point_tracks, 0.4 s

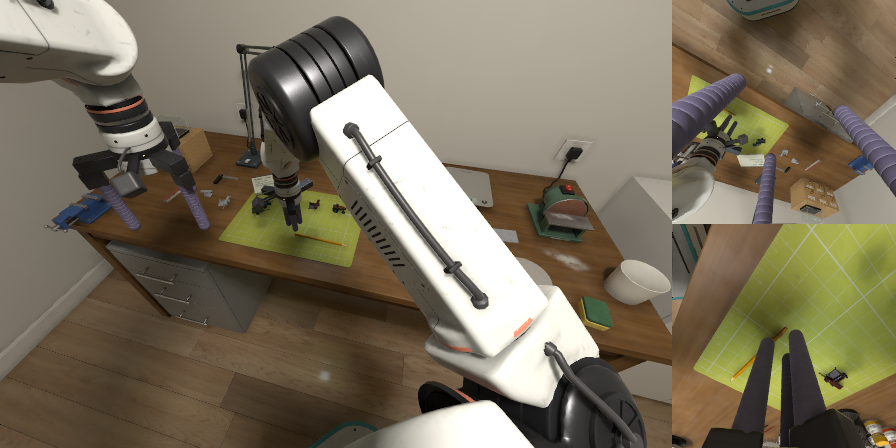R -126 -1 812, 3 71 70, -96 -18 22, 22. L -276 -24 463, 0 70 71, -86 36 -36, 116. Camera 634, 0 -70 -71
0: (287.5, 191.4, 0.728)
1: (300.1, 223.9, 0.808)
2: (287.2, 221.4, 0.817)
10: (140.5, 146.7, 0.378)
11: (131.7, 223.5, 0.439)
12: (216.2, 196.6, 0.488)

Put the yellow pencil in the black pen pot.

0: (289.6, 202.1, 0.755)
1: (301.6, 232.5, 0.835)
2: (289.1, 230.0, 0.844)
10: (140.7, 146.8, 0.379)
11: (132.0, 223.4, 0.440)
12: (216.3, 196.5, 0.488)
